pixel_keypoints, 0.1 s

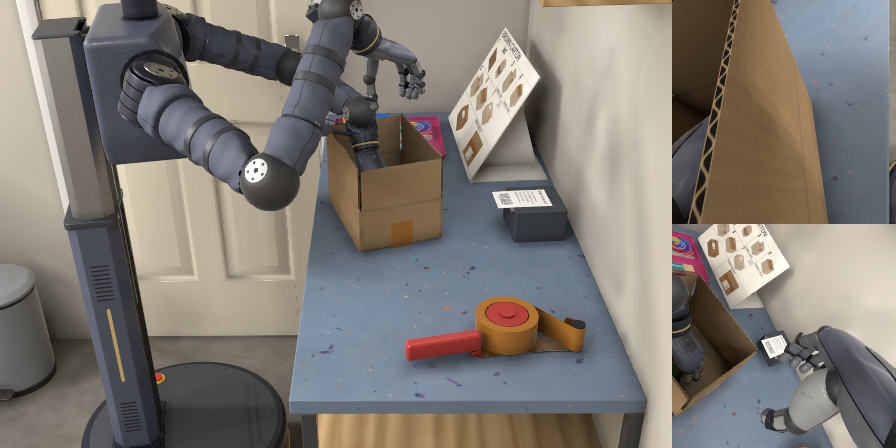R 100 -235 1502, 11 84 53, 78 -40 48, 60, tips 15 9 125, 21 84 125, 4 84 125, -12 85 121, -27 87 109. L 58 -24 1785, -21 86 47, -56 -50 66, 54, tips 15 -12 124, 22 -81 125, 4 -81 125, -13 -76 121, -28 -80 110. Base. Camera 889, -4 -87 -49

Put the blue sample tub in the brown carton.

R548217500535322499569299501t500500500i500500500m500500501r500499500 L538410500514470501536496499t500502500i500497500m500497500r500492500l500494499 B500500500
